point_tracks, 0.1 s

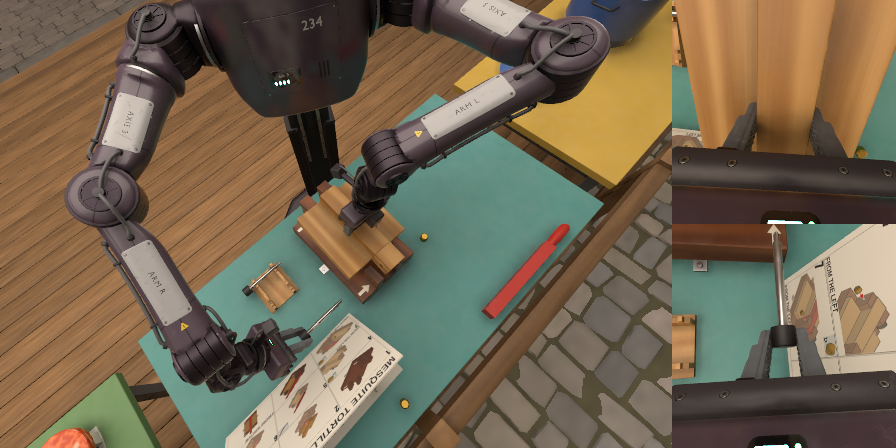R -78 265 727, 62 3 79, 64 56 -53, 25. L 51 -1 773, -12 38 92, 74 -59 34, 50. Base. Camera 880, -8 -40 -91
0: (260.0, 351.5, 0.632)
1: (295.9, 329.4, 0.738)
2: (307.2, 343.8, 0.715)
10: (365.5, 201.3, 0.663)
11: (365.3, 214.6, 0.785)
12: (345.3, 231.1, 0.761)
base: (0.000, 0.000, 0.000)

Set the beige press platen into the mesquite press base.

0: (260.1, 351.3, 0.632)
1: (299.0, 333.1, 0.731)
2: (304.1, 339.5, 0.721)
10: (364.8, 202.0, 0.660)
11: (363.2, 216.6, 0.780)
12: (346.0, 230.8, 0.759)
